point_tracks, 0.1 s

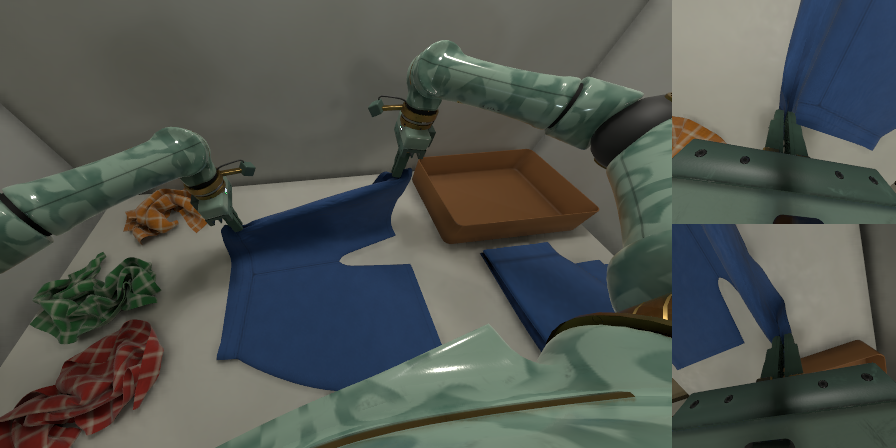R 150 -132 550, -9 62 78, 4 -78 63, 4. L -244 2 551, 9 60 79, 29 74 -60, 4. Base. Head -20 52. Camera 548, 0 -62 -79
0: (414.0, 121.8, 0.457)
1: (396.7, 172.5, 0.542)
2: (395.5, 166.4, 0.557)
10: (209.6, 188.5, 0.456)
11: (236.0, 227.5, 0.544)
12: (235.7, 220.2, 0.558)
base: (0.000, 0.000, 0.000)
head: (-0.352, 0.900)

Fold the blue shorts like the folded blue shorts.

0: (414.5, 121.5, 0.455)
1: (397.5, 172.5, 0.541)
2: (396.1, 166.1, 0.556)
10: (208.8, 188.8, 0.455)
11: (234.9, 227.2, 0.545)
12: (234.7, 221.1, 0.556)
base: (-0.017, 0.013, -0.021)
